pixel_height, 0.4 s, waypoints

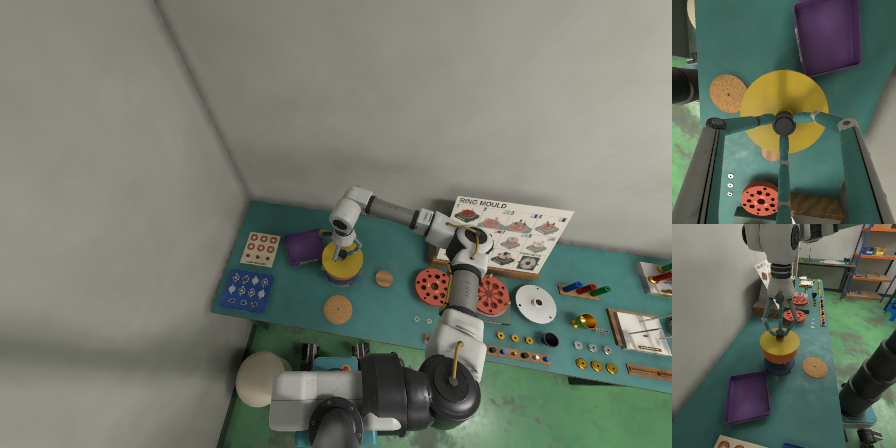R 23 1027 435, 0 100 0, 49 0 87, 31, tips 0 -22 199, 20 11 199, -19 11 199. Base. Camera 1225, 0 88 48, 100 0 0

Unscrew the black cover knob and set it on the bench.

R342253199500384500486t500511497i485493495m514494495 B501501500
